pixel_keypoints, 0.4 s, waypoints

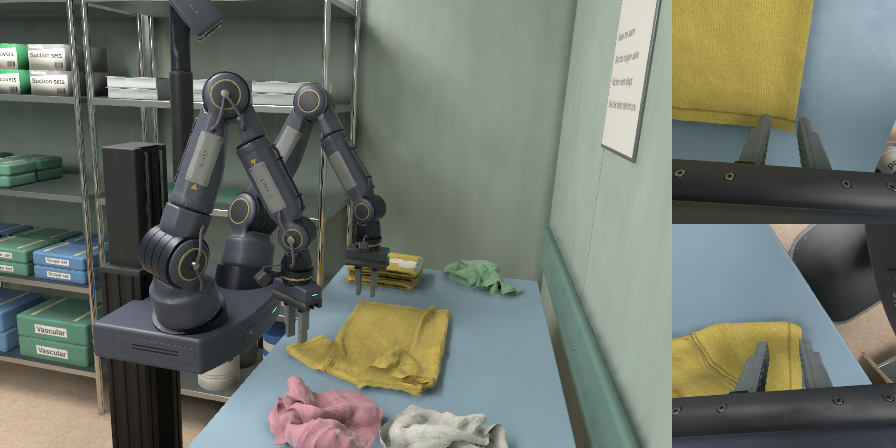R -86 239 1218, -3 97 24, -69 -19 70, 31. L 79 178 1486, -3 97 24, -96 -9 25, 27. Base. Camera 1409, 3 -97 -24

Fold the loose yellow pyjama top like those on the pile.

R461601506467684506452671506 L531547507522608506539612506 B500500500
